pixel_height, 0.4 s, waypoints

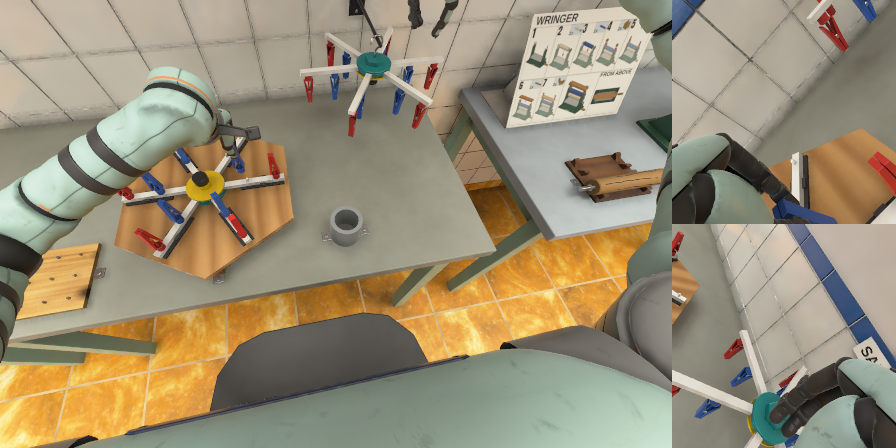R 157 236 512, 0 100 0, -71 0 70, 26, tips 13 20 105, 18 59 105, 3 59 105. L -196 399 380, -1 100 2, 20 2 -98, 1, tips 13 -30 104, 13 -50 105, 6 -38 53. Base. Camera 588, 1 88 48, 100 -2 0

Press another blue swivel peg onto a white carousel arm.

R425024352500500500499t500500500i500500500m500500500 L238156167501500499499t501486495i502514495m500500500 B500500500
